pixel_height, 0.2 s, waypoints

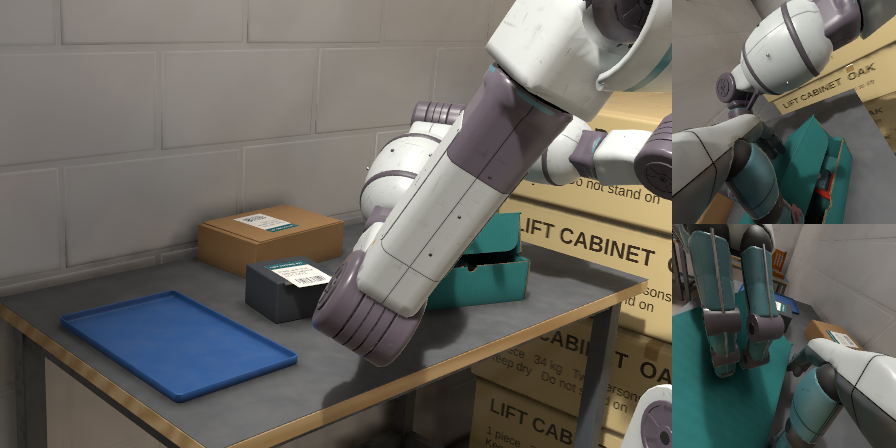R 210 507 1666, 6 99 -15, -94 1 -35, 119, tips 21 -13 151, 30 129 154, 6 130 155. L 253 428 1552, 5 99 15, -32 16 -93, 89, tips 20 -3 153, 30 -113 155, 6 -113 155. Base. Camera 571, 2 27 96, 100 -6 0

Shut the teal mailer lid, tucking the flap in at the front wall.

R424244064500500500500t507505502i502506498m500500500 L458231129504501499484t497495500i500500500m500501499 B500500500
